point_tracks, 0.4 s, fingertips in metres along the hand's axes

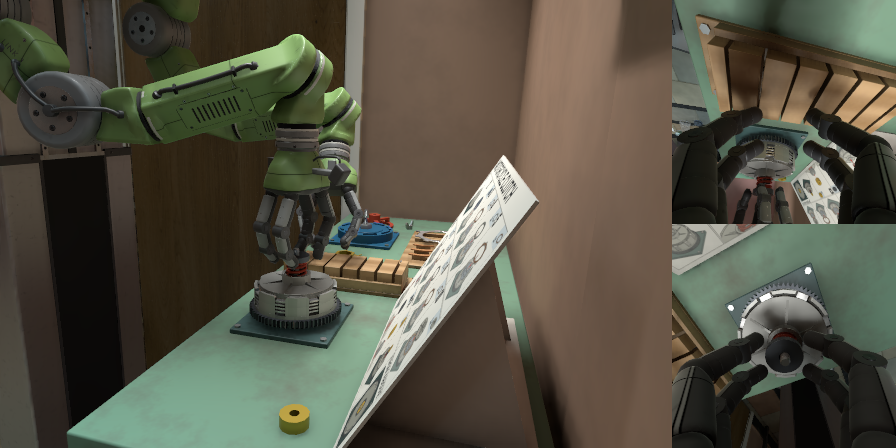R -58 41 694, -2 97 23, -62 17 -76, 37, tips 18 -26 146, 18 26 147, -18 27 146, -18 -25 146. L -12 28 862, -6 97 -22, 100 4 -6, 41, tips 19 28 147, 18 -29 146, -18 -28 146, -18 28 146. Base. Camera 306, 2 -97 -23
0: (296.0, 169.2, 0.666)
1: (308.5, 247.2, 0.715)
2: (281.8, 255.4, 0.672)
3 thumb: (0.018, -0.026, 0.146)
4 index: (0.018, 0.026, 0.147)
5 middle: (-0.018, 0.027, 0.146)
6 ring: (-0.018, -0.025, 0.146)
10: (332.0, 175.8, 0.889)
11: (344.9, 239.4, 0.860)
12: (311.6, 237.9, 0.864)
13 thumb: (0.019, 0.028, 0.147)
14 index: (0.018, -0.029, 0.146)
15 middle: (-0.018, -0.028, 0.146)
16 ring: (-0.018, 0.028, 0.146)
base: (0.000, 0.000, 0.000)

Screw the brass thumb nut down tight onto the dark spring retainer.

0: (296.0, 162.5, 0.660)
1: (306.1, 242.3, 0.706)
2: (284.3, 248.9, 0.669)
3 thumb: (0.018, -0.021, 0.146)
4 index: (0.018, 0.021, 0.147)
5 middle: (-0.018, 0.022, 0.146)
6 ring: (-0.018, -0.020, 0.146)
13 thumb: (0.019, 0.029, 0.147)
14 index: (0.018, -0.028, 0.146)
15 middle: (-0.018, -0.029, 0.147)
16 ring: (-0.018, 0.028, 0.147)
